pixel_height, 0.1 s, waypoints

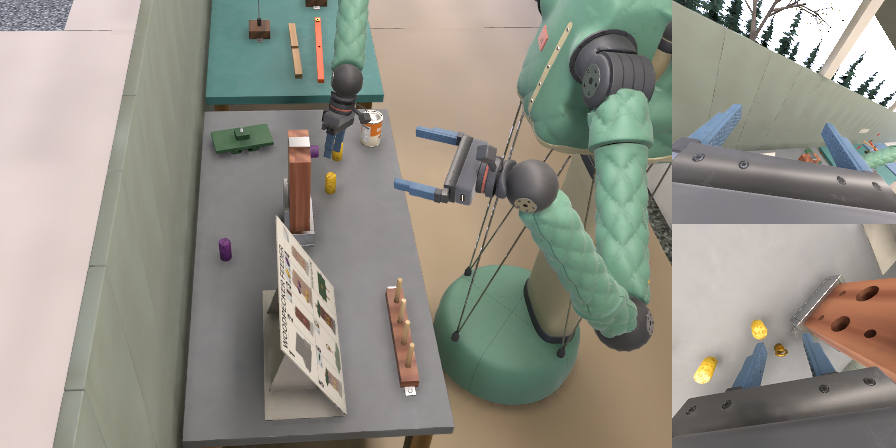R 47 1346 1590, -15 95 -27, -45 -31 -83, 49. L 168 835 973, -92 7 38, 36 -22 91, 110. Camera 1527, 3 72 69, 100 -4 0

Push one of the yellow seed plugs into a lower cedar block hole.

R331153158499509484500 L411157691500500500500
